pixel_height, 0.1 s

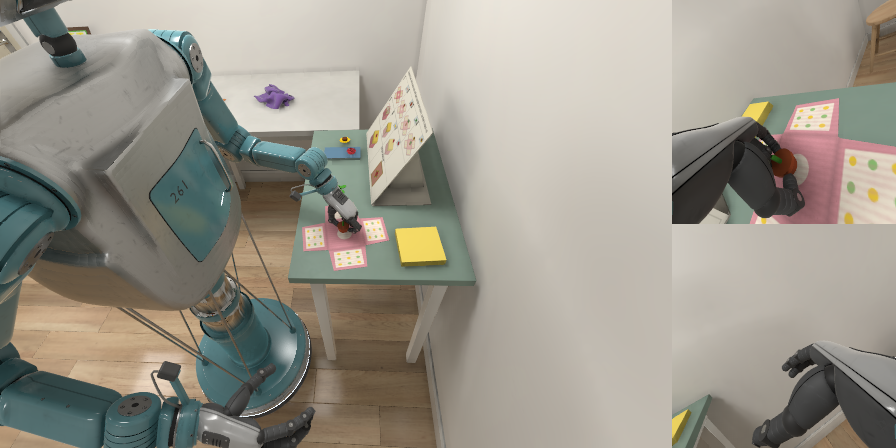R -115 569 129, 64 42 65, 71 0 -70, 85, tips 15 -3 124, 21 97 125, 4 97 125. L -15 698 597, 0 100 0, -84 0 54, 16, tips 17 -25 106, 17 -68 108, 6 -45 63. Base. Camera 715, -4 75 66, 100 6 0

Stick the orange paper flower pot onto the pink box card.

R286392146500500500501t500500500i500500500m500499500 L344228015500500500485t500497499i501505498m500500500 B500500500
